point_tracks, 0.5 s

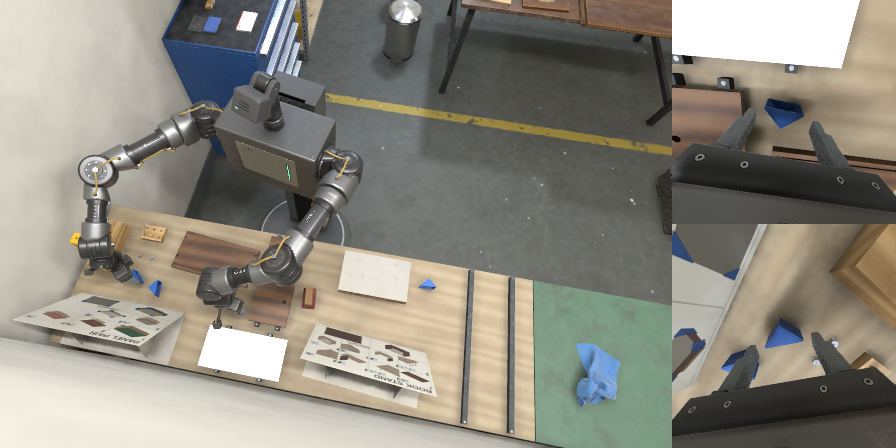R -782 188 1488, -1 40 92, -59 -74 32, 74. L -385 309 1442, -1 40 92, -94 -31 12, 74. Base. Camera 1518, 1 -40 -92
0: (114.1, 262.7, 1.379)
1: (135.4, 282.0, 1.473)
2: (124.9, 262.9, 1.503)
10: (222.8, 299.4, 1.332)
11: (219.4, 302.3, 1.448)
12: (242.7, 310.8, 1.436)
base: (0.000, 0.000, 0.000)

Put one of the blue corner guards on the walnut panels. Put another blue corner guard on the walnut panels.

0: (120.4, 266.5, 1.417)
1: (140.7, 285.2, 1.512)
2: (130.5, 266.4, 1.542)
10: (226.2, 302.1, 1.371)
11: (222.5, 304.8, 1.486)
12: (245.3, 312.9, 1.475)
